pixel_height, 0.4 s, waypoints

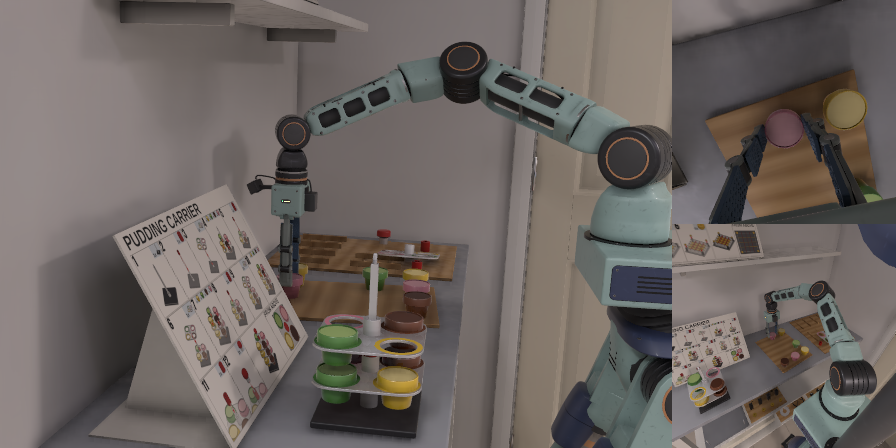R -81 414 1518, 0 100 0, 15 0 99, 53. Base. Camera 474, 1 20 98, 100 -3 0

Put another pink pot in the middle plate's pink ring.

R291255100500500500490 B500500500
